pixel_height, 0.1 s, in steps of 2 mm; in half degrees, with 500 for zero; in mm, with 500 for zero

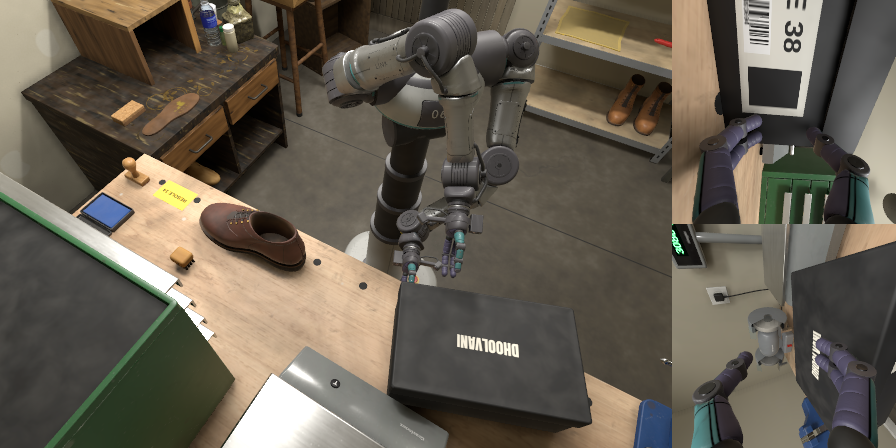R 202 609 334, -15 37 -92, 6 93 37, 52, tips 0 -32 96, 8 31 97, -8 31 97. L 155 773 364, -16 0 -99, 0 -100 0, 36, tips 0 24 96, 8 -23 97, -8 -23 97. Camera 1705, 1 82 57, 100 -1 0

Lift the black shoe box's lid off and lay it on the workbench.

R452268548500500500501t500500500i500500499m500500499 L408295467499500500509t500505500i500494500m500493501
